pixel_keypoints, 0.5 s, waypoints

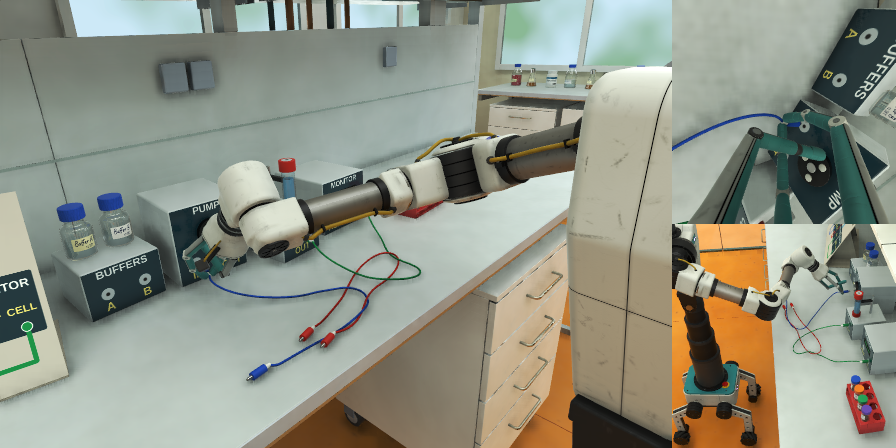R -251 100 908, -41 51 75, -52 -81 26, 33, tips 0 53 154, 7 0 196, -8 1 196. Camera 476, -4 -92 -38

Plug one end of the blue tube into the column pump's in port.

R383521528376581525366552524t500500500i488498495m512497495
